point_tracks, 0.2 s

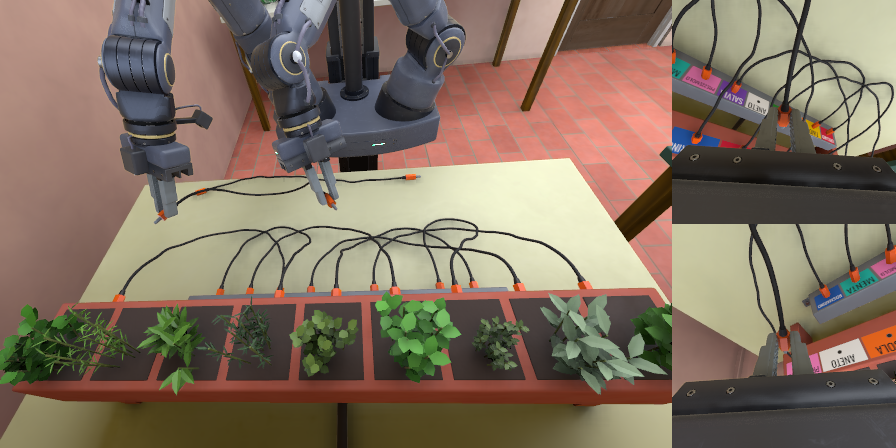R -300 -29 535, -13 85 51, 85 36 -38, 14. L -16 -53 555, 30 83 47, 86 -45 23, 14. Base. Camera 583, -10 -61 -78
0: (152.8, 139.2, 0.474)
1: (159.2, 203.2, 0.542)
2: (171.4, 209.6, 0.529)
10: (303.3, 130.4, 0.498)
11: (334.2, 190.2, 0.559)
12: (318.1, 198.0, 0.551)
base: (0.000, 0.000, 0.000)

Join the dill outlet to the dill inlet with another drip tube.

0: (155.7, 158.6, 0.454)
1: (166.8, 226.0, 0.516)
2: (175.5, 229.1, 0.509)
10: (302.7, 154.8, 0.497)
11: (326.9, 215.9, 0.554)
12: (316.7, 219.6, 0.551)
